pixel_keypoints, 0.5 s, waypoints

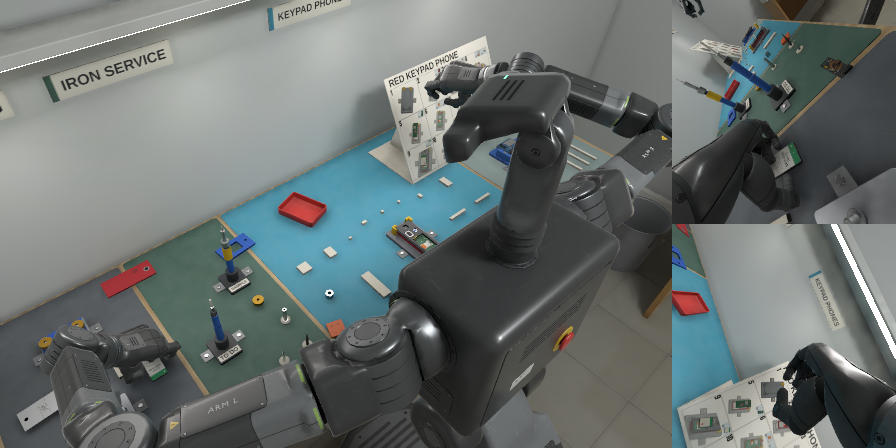R 253 -300 1219, -18 20 96, -90 -42 -8, 4, tips 17 33 106, 18 61 108, 6 43 74, -10 40 66, -22 39 59. L -372 294 1028, -12 60 79, -78 44 -45, 24, tips 16 -20 106, 16 -74 107, 6 -44 74, -10 -40 66, -21 -39 59. Base. Camera 1743, 1 -70 -71

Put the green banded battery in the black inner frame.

R623279500t500500500i500500500m500500500r500500500l500500500 L307677501310720503327704500t501496500i501505500m500500500r500500500l500500500 B500500500
